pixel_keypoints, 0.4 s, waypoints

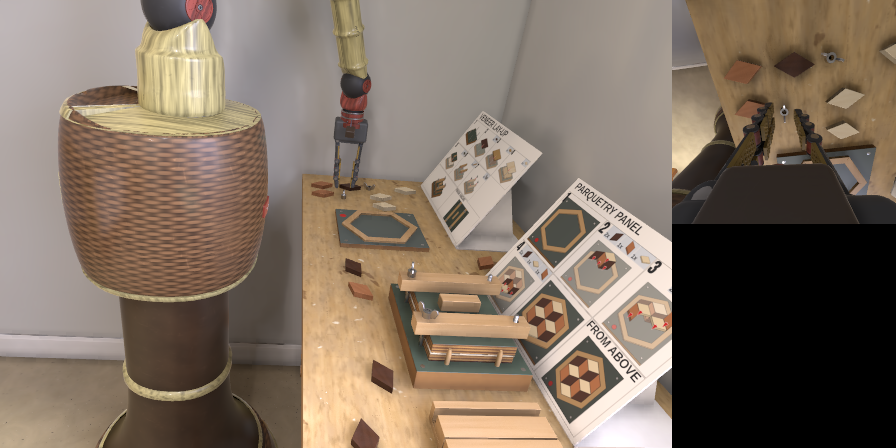R 27 -130 1429, -9 89 44, 100 9 2, 32. Base. Camera 556, 10 -90 -43

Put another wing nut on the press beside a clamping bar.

R511392507 B500500500
